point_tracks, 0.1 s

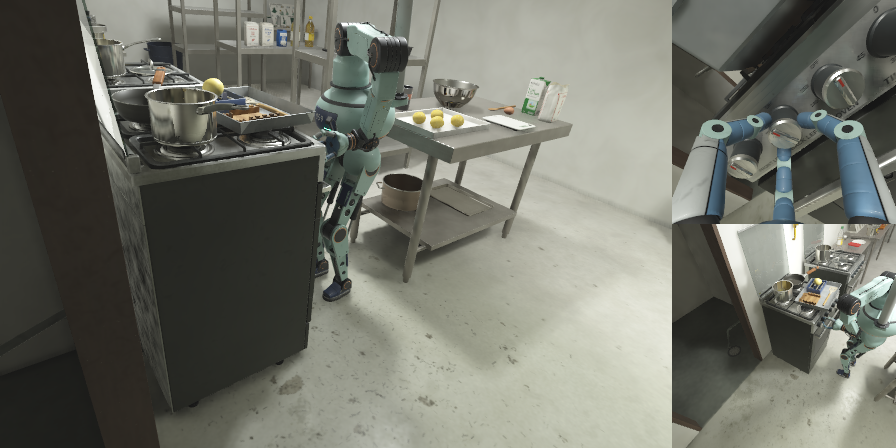R -92 -260 1404, -82 23 -52, -25 68 69, 33, tips 0 -24 146, 22 13 146, -20 12 145. Base. Camera 1314, 10 -87 -49
0: (337.0, 142.4, 1.466)
1: (309.6, 140.5, 1.386)
2: (306.5, 152.9, 1.422)
3: (0.000, -0.024, 0.146)
4: (0.022, 0.013, 0.146)
5: (-0.020, 0.012, 0.145)
base: (0.000, 0.000, 0.000)

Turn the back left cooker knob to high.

0: (337.3, 142.7, 1.467)
1: (310.1, 143.1, 1.389)
2: (306.7, 150.3, 1.419)
3: (0.000, -0.012, 0.140)
4: (0.004, 0.002, 0.136)
5: (-0.003, 0.003, 0.136)
